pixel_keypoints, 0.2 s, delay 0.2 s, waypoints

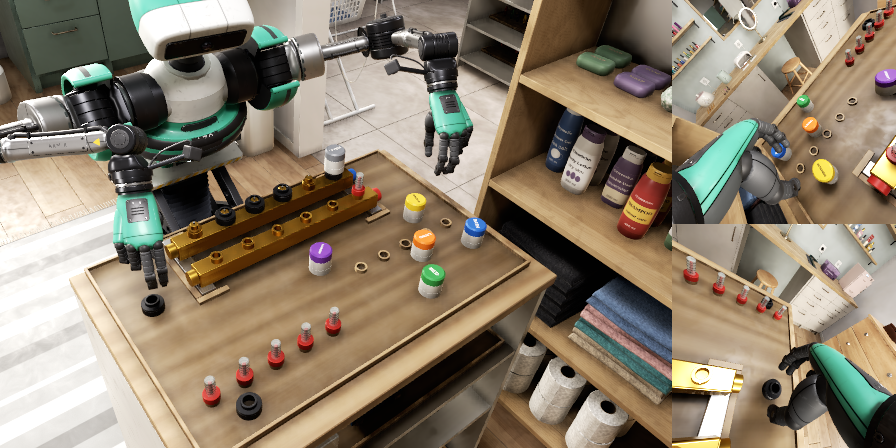R -311 74 1028, -6 75 66, 27 65 -71, 54, tips 15 12 124, 24 81 125, 7 81 126, -10 40 66, -21 39 60. L 203 -131 1204, -7 75 66, -30 -64 70, 47, tips 15 -16 124, 24 -78 125, 6 -78 125, -10 -40 66, -21 -39 59. Base. Camera 1707, 6 -75 -66

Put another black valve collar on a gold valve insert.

R303516503309572499319612507t500500500i500500500m500499500r500500500l500500500 L609327500590388502605419498t500500500i500500500m500499500r500500500l500500500 B500500500
